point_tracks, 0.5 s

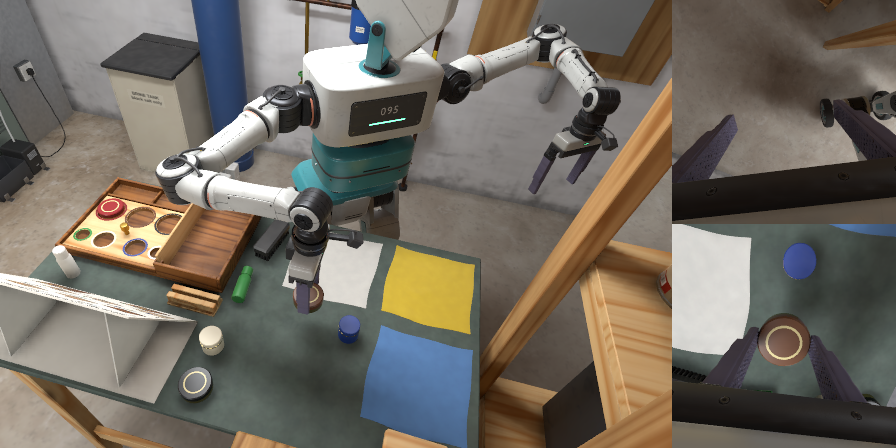R -60 152 928, -7 69 73, -24 70 -68, 67. L 607 -114 1190, -7 68 73, -93 23 -30, 128. Base. Camera 898, 7 -68 -73
0: (308.7, 258.3, 0.841)
1: (312.9, 277.3, 0.957)
2: (301.8, 309.3, 0.899)
10: (572.5, 147.4, 1.103)
11: (531.3, 187.7, 1.168)
12: (572.3, 177.2, 1.213)
base: (0.000, 0.000, 0.000)

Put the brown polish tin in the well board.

0: (289.8, 234.8, 0.814)
1: (296.0, 257.9, 0.929)
2: (284.1, 287.9, 0.874)
10: (572.5, 147.4, 1.103)
11: (531.3, 187.7, 1.168)
12: (572.2, 177.1, 1.213)
